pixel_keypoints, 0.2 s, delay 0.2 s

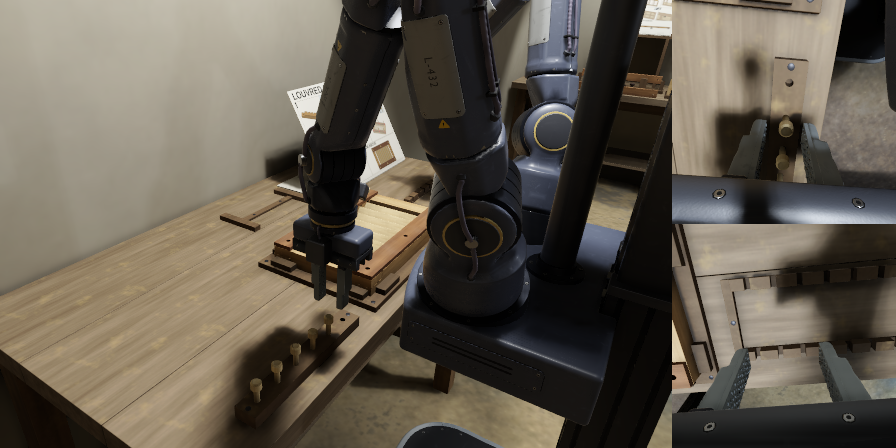R 266 -188 1239, -2 90 44, 54 -36 76, 60. L -8 110 756, -2 90 44, 84 26 -48, 30. Base. Camera 1338, 2 -90 -44

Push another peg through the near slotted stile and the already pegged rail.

R610316500598393500610382500 L495509489507622489480606489 B500500500
